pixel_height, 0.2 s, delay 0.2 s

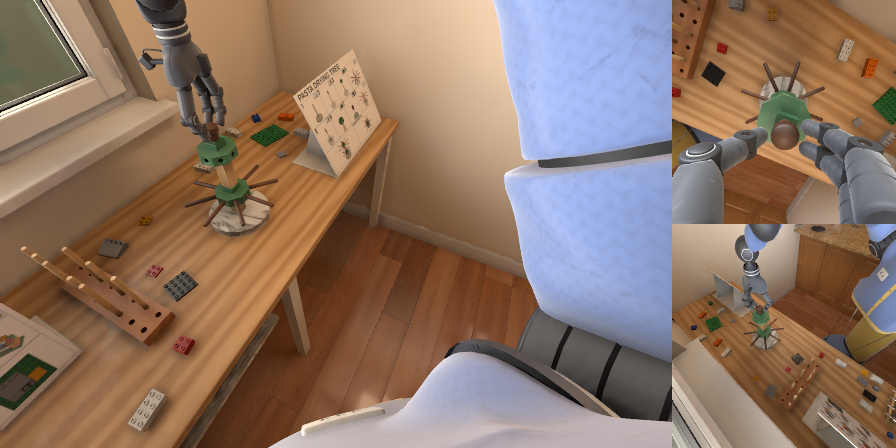R -299 377 626, 2 100 1, 7 -1 100, 41, tips 0 -33 176, 15 31 178, -15 31 178. Base. Camera 689, 0 76 65, 100 0 0

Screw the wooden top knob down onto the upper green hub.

R208124312500502500492t500504501i500494500m500496501 B500500500
